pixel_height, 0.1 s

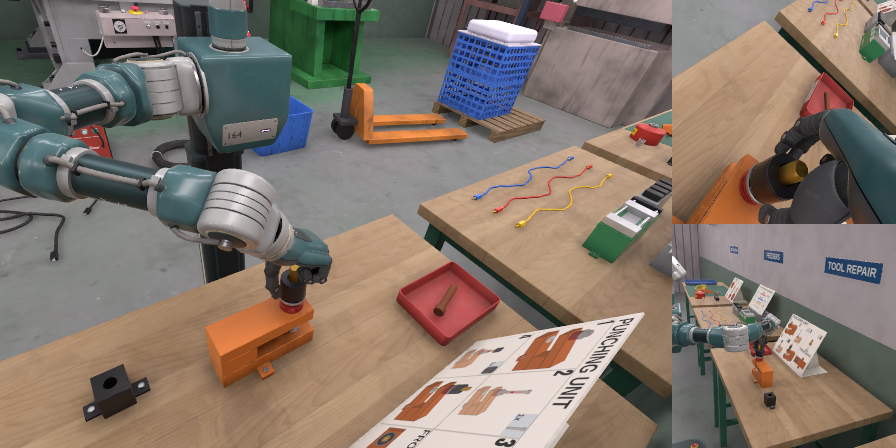R -10 441 400, -1 100 -1, 74 1 67, 49, tips 14 14 124, 24 79 125, 6 79 126, -10 40 66, -22 39 59. Base. Camera 593, 8 61 79, 99 -14 0

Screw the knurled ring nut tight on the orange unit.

R293282152501443501501t500499500i500500500m500500500r500500500l500500499
